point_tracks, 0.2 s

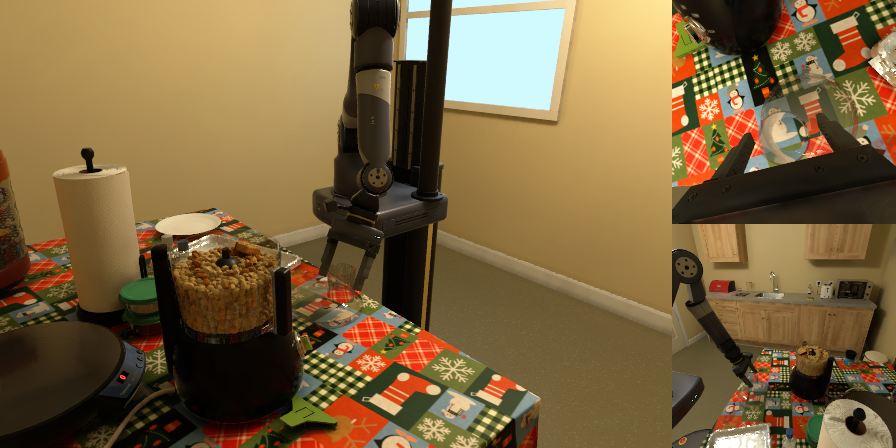R 10 114 1008, -33 94 -3, -73 -23 65, 90. Camera 535, 0 -94 -34
0: (357.9, 223.4, 1.011)
1: (359.1, 284.8, 0.973)
2: (321.3, 269.0, 1.043)

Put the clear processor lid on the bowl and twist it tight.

0: (356.5, 229.5, 1.014)
1: (357.1, 290.7, 0.976)
2: (320.5, 275.0, 1.045)
